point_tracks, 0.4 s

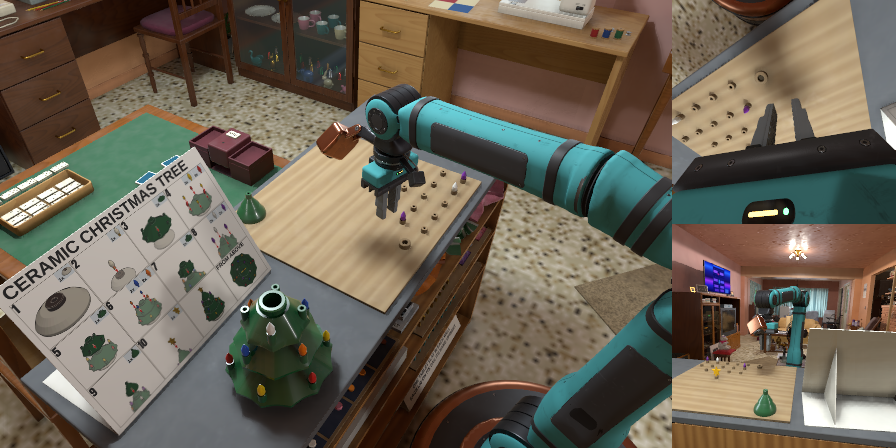R 105 -31 1058, 0 74 67, -75 44 -49, 22. Camera 812, -1 -74 -67
0: (390.0, 160.0, 0.977)
1: (393.0, 203.8, 1.068)
2: (378.7, 212.5, 1.048)

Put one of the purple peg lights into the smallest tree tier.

0: (407.7, 153.9, 1.061)
1: (408.2, 194.2, 1.153)
2: (396.9, 203.2, 1.130)
